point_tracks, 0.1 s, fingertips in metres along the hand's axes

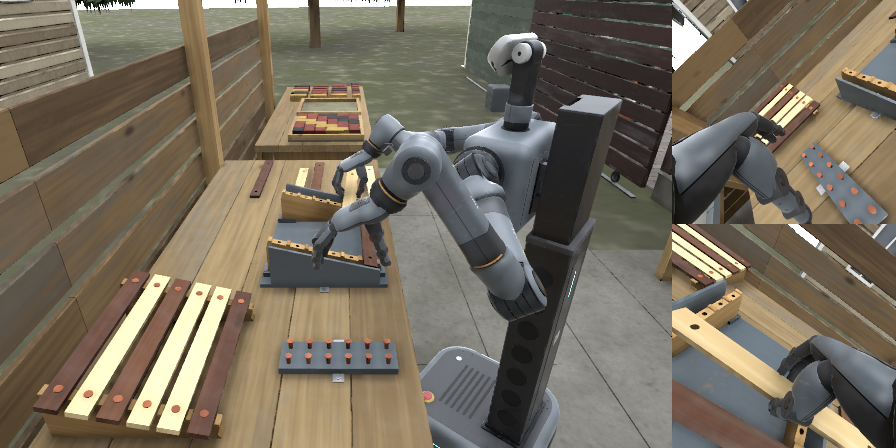R 43 -95 1368, -2 92 39, -100 -3 1, 33, tips 17 22 123, 26 72 124, 6 71 125, -15 70 121. L 32 61 821, 2 88 47, 98 8 -18, 96, tips 17 13 122, 29 -106 123, 6 -107 125, -18 -107 121. Base. Camera 702, -1 -88 -47
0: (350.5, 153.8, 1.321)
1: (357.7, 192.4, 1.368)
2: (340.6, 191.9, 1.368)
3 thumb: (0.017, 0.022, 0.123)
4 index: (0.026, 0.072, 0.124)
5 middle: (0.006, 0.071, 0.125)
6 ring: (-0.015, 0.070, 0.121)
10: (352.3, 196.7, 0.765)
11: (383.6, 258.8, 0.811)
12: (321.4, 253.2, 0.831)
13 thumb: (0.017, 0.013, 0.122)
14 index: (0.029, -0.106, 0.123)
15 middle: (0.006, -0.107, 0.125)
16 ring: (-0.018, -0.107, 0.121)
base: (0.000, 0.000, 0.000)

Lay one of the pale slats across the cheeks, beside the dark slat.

0: (353.4, 159.4, 1.284)
1: (358.2, 198.8, 1.330)
2: (345.6, 198.5, 1.331)
3 thumb: (0.017, 0.043, 0.118)
4 index: (0.025, 0.062, 0.122)
5 middle: (0.006, 0.062, 0.122)
6 ring: (-0.015, 0.067, 0.120)
10: (352.5, 196.7, 0.765)
11: (383.8, 258.8, 0.811)
12: (321.6, 253.1, 0.831)
